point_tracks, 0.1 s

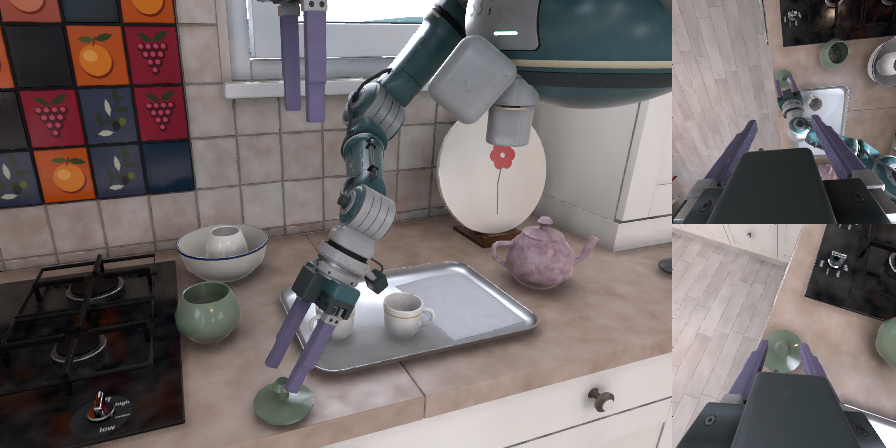R -67 188 613, -47 88 2, -53 -30 79, 46. L -35 -126 500, 0 93 36, -32 -34 88, 80. Camera 449, 0 -93 -36
0: (326.8, 286.8, 0.610)
1: (295.2, 383.5, 0.587)
2: (272.3, 355.5, 0.639)
10: (298.5, -24.8, 0.457)
11: (290.6, 98.2, 0.545)
12: (315.8, 109.1, 0.456)

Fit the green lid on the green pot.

0: (325.3, 300.2, 0.614)
1: (294.0, 396.9, 0.591)
2: (271.2, 368.0, 0.643)
10: (298.5, -24.7, 0.457)
11: (290.6, 98.2, 0.544)
12: (315.8, 109.2, 0.456)
